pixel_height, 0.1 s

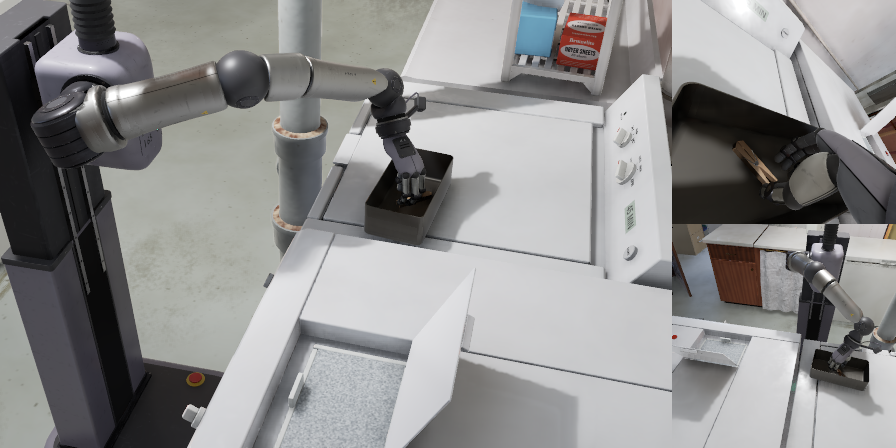R 141 855 1232, -4 100 8, 46 9 -88, 28, tips 12 17 105, 18 58 106, 4 58 106, -11 54 103. Camera 873, 1 60 80, 100 -1 0

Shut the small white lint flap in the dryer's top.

R408176058500500500520t500491499i500511500m500512499r500516499
